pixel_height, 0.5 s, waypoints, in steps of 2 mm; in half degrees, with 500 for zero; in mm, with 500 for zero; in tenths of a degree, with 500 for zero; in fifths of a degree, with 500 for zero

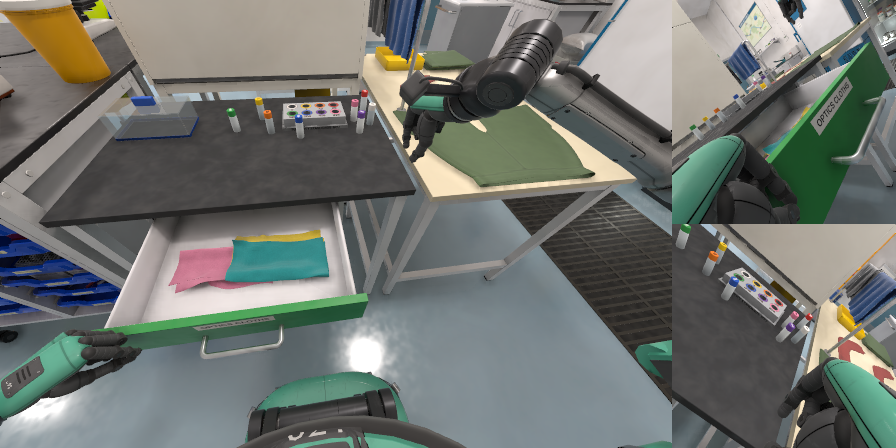R 158 260 402, -2 99 12, -18 -13 98, 13, tips 15 27 124, 15 67 125, 6 43 74, -10 40 66, -21 39 59. L -369 483 68, 33 89 32, -51 46 -73, 0, tips 15 -40 124, 17 -51 126, 7 -43 69, -10 -41 61, -22 -41 55. Base. Head -8 42. Camera 1248, 2 78 62, 100 -2 0

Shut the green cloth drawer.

R409148494500500500501t500500500i500500500m500500499r500500499l500500500 L131347382501499499501t500497499i500505498m500500500r500501500l500500500 B500500500
